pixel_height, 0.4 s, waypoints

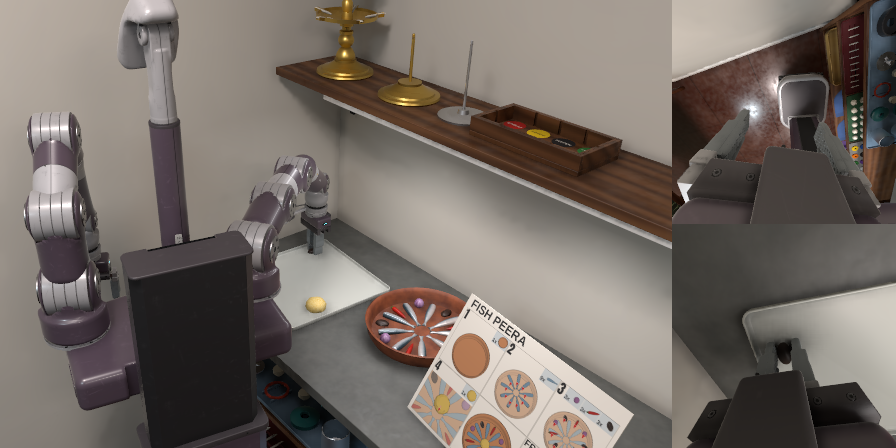R -34 1102 1839, -1 100 -1, 58 0 -81, 22. L -552 982 1364, 0 100 -1, 98 0 20, 94. Base. Camera 1118, 1 48 88, 100 -3 0

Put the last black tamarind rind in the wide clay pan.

R314243031500500500498 L093301136 B500500500
